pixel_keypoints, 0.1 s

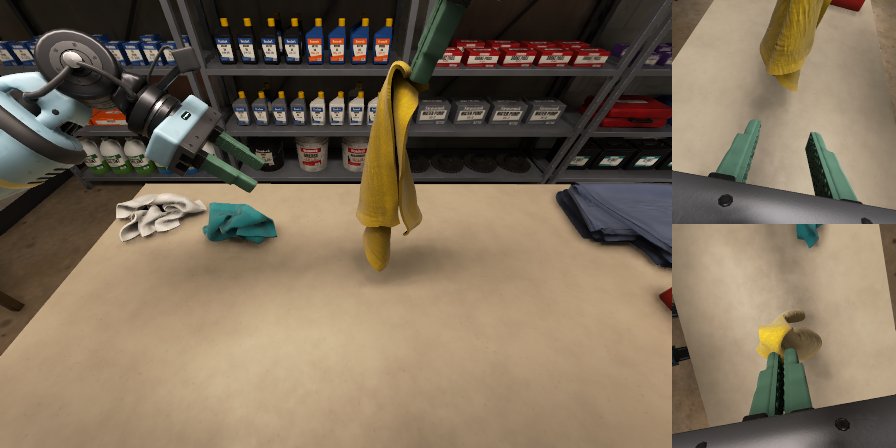R 98 -178 301, -26 67 69, 0 -72 70, 4. L -131 -80 405, 75 46 47, 0 72 -69, 45. Base. Head 0 46. Camera 1337, 0 -70 -72

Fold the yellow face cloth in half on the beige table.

R654087470585260483581254474 L332385569407461540416424537 B500500500
